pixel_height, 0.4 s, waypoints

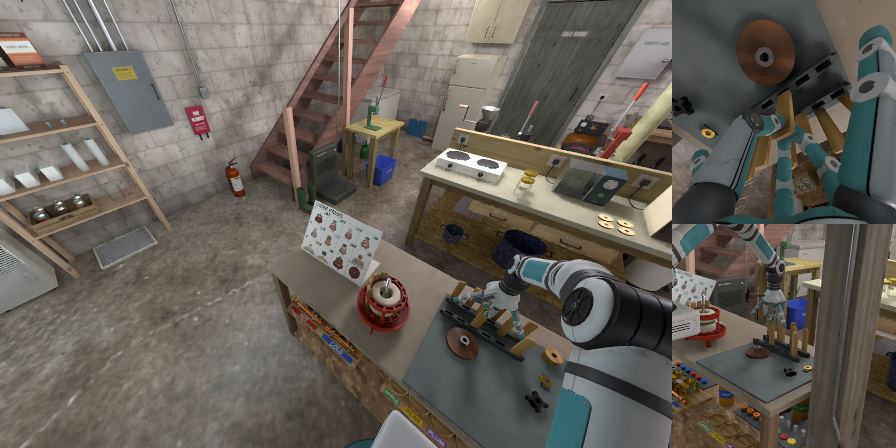R 559 783 412, 0 100 1, 63 -1 77, 8, tips 0 -12 146, 107 -35 134, 7 10 146, -6 10 147, -107 -35 135. Base. Camera 954, 0 66 75, 100 0 0

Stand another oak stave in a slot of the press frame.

R480296231500502501492t500511494i492503506m495493496r505491495l510503507 B500500500
